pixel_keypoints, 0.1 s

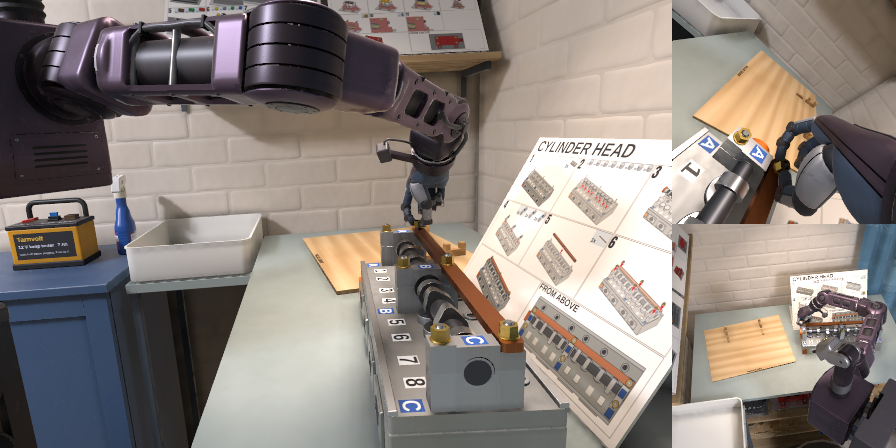R 139 4 725, 6 98 21, 0 -21 98, 0, tips 8 29 91, 22 47 92, 5 37 59, -8 35 53, -19 34 47. Base. Camera 294, -5 -98 -21

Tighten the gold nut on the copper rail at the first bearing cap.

R580395501583504504581502497t505504497i497495497m500500499r500500500l500500500 B500500500
